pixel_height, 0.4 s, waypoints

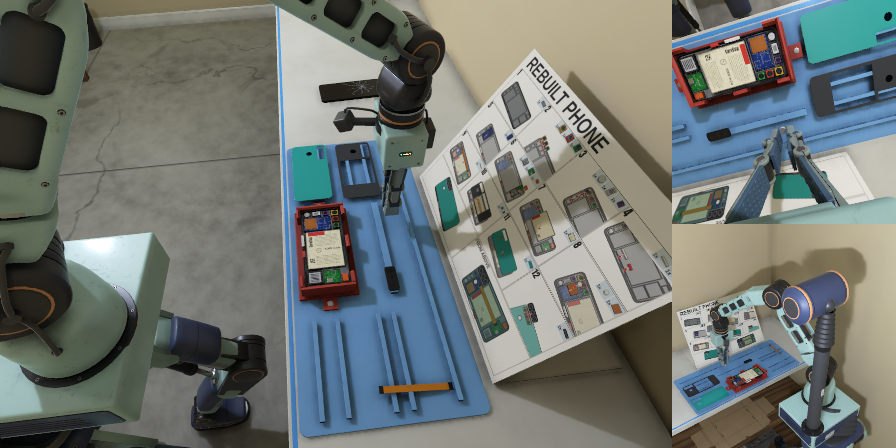R 81 520 471, 0 100 1, -11 -1 99, 10. Camera 578, -2 78 63, 100 3 0

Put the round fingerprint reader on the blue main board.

R335205059499500500499
